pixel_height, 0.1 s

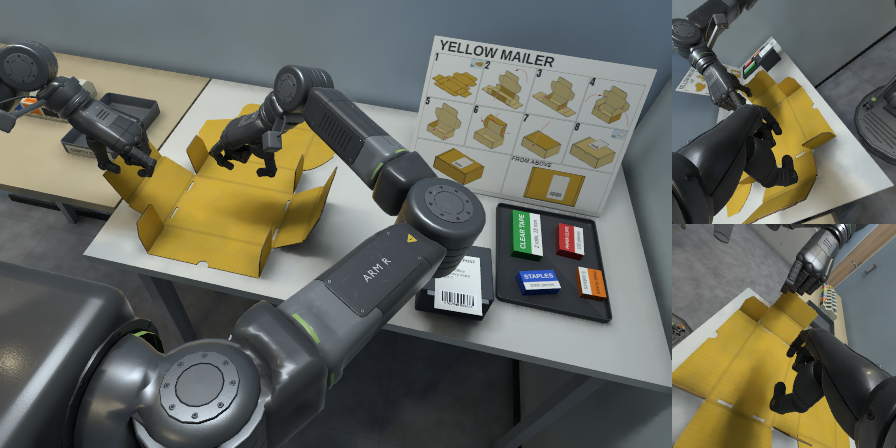R -150 589 605, -4 100 1, -97 -4 23, 28, tips 16 17 106, 16 76 108, 6 44 75, -10 40 66, -21 39 60. L -349 576 580, 4 100 -1, -97 4 22, 21, tips 16 -22 106, 17 -72 107, 6 -44 74, -10 -40 65, -21 -39 59. Base. Camera 712, 2 77 64, 100 -3 0

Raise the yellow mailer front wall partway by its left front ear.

R226184084500500497499t500500499i500500499m500500500r500500500l500500500 L135197112500500504497t501498500i500501501m500500501r500500501l501500500
